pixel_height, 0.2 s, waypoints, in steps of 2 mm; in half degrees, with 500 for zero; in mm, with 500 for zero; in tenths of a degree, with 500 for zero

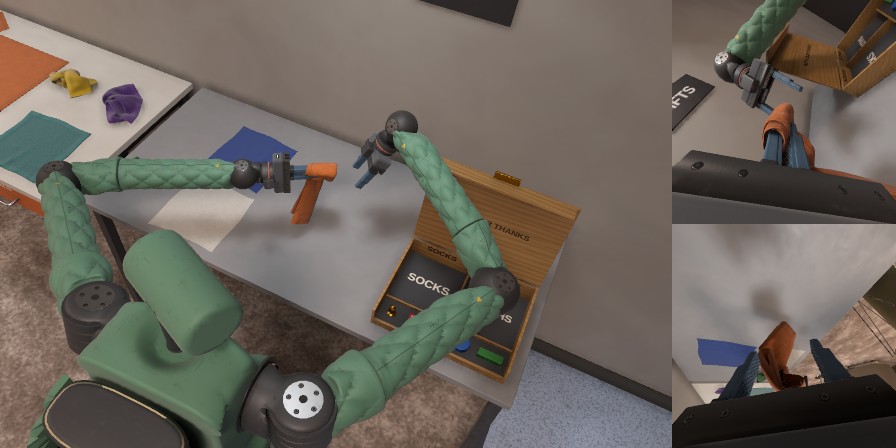R 112 1195 1157, -50 87 -4, 7 0 -100, 70. L -14 1184 1151, 100 1 8, 1 98 -21, 6. Base. Camera 2258, 3 78 63, 100 -4 0

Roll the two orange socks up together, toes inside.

R358174531500500500500 L314170538481500499499 B500500500
